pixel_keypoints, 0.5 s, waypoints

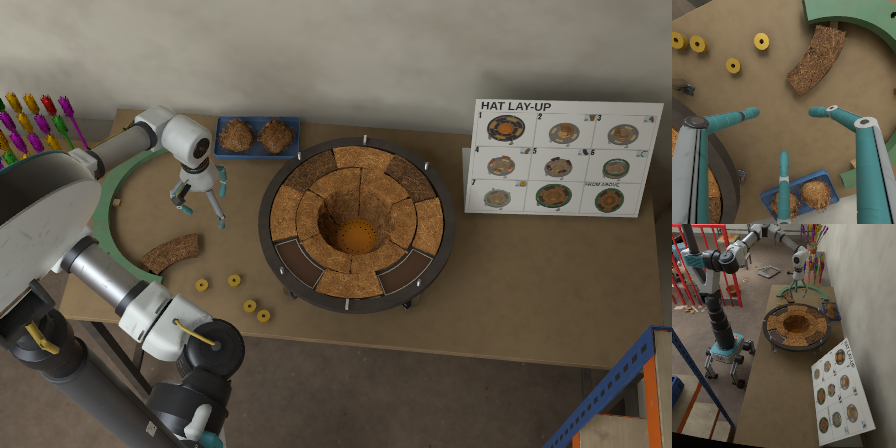R -292 -33 1883, 2 47 88, -54 -74 41, 85, tips 0 -49 199, 42 25 200, -42 25 199. Base. Camera 1748, -2 -47 -88

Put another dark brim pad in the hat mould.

R321490517342553515323499517t500500500i500500500m499500501 B500500500
